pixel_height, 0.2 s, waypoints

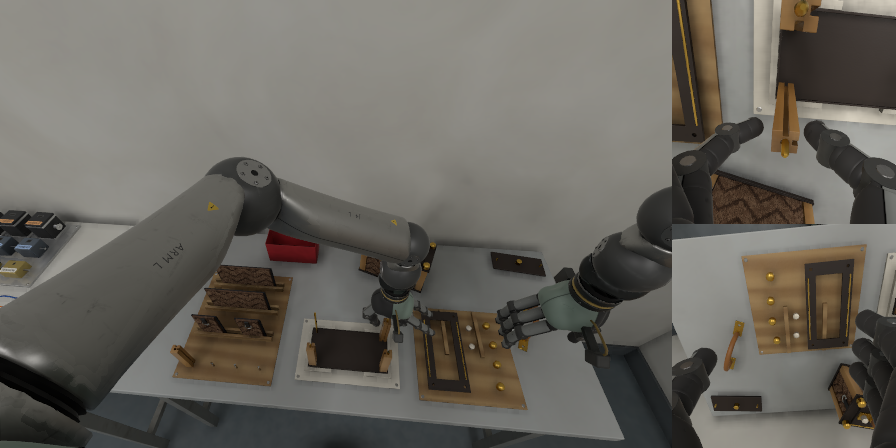R 373 558 226, -1 100 1, -100 -1 9, 108, tips 0 -64 145, 23 62 147, 0 62 147, -23 62 147. L 124 726 322, 1 100 -1, -100 1 8, 31, tips 0 25 145, 23 -102 130, 0 -24 146, -23 -102 129. Base. Camera 827, 0 75 66, 100 0 0

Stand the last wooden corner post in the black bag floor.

R539332269500500500501t500500500i500500500m500500500r500500500 L386319113500500500501t500500500i500500500m500500500r500500500 B500500500
